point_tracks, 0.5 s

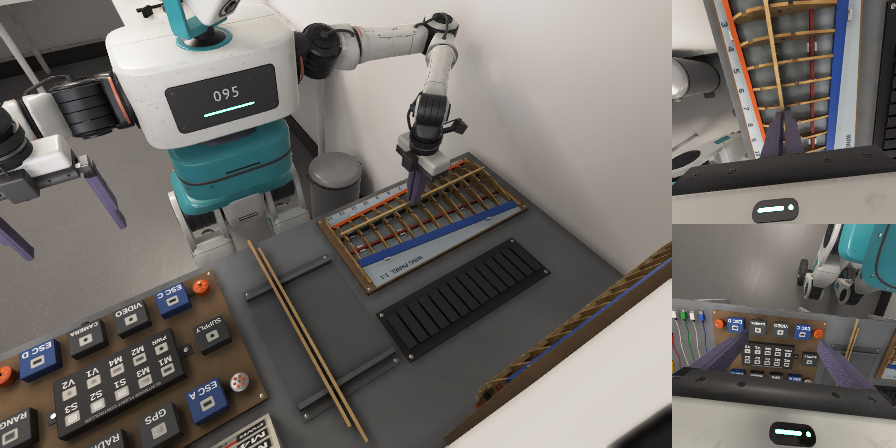R -428 17 608, -1 64 77, 88 -36 30, 128. L 197 -65 943, 2 63 78, 51 66 -55, 5. Base. Camera 1535, 1 -64 -77
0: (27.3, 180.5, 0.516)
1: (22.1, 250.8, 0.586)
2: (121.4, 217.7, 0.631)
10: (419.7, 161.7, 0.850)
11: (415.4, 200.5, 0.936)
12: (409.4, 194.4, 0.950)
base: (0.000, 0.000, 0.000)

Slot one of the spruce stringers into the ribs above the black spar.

0: (27.4, 180.5, 0.516)
1: (22.2, 250.9, 0.586)
2: (121.4, 217.7, 0.631)
10: (418.8, 164.3, 0.857)
11: (414.1, 202.0, 0.945)
12: (409.2, 197.1, 0.956)
